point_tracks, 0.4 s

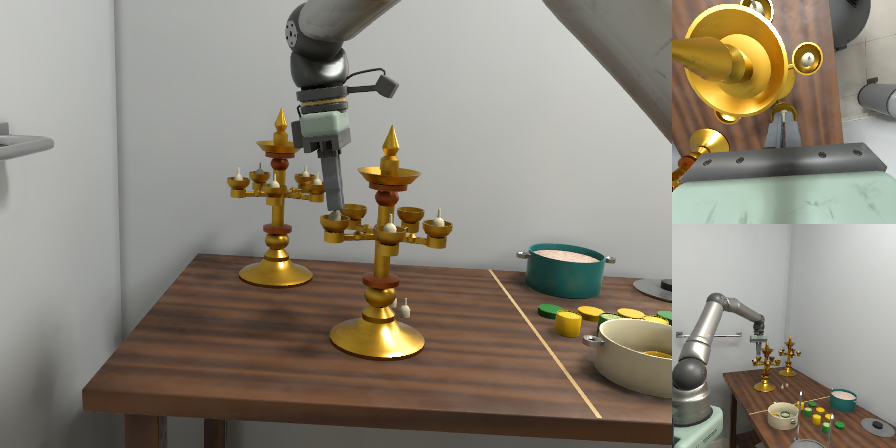R -1 -32 865, 12 97 20, -15 21 -96, 3. Base. Camera 376, 5 -97 -23
0: (323.9, 111.3, 0.841)
1: (335.7, 198.2, 0.876)
2: (333.0, 201.3, 0.854)
base: (0.000, 0.000, 0.000)

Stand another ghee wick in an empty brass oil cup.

0: (324.1, 112.5, 0.842)
1: (336.6, 198.5, 0.883)
2: (332.5, 203.3, 0.848)
